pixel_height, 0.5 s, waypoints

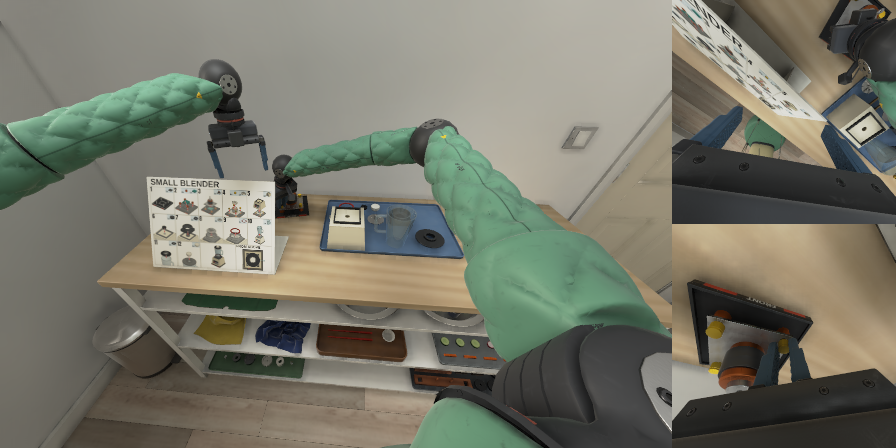R -235 536 821, -24 94 25, -72 0 -70, 15. L -261 271 598, 0 100 0, 91 0 42, 110. Base. Camera 591, 0 62 79, 100 0 0

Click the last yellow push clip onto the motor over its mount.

R281205049500500500495 L243168321 B500500500
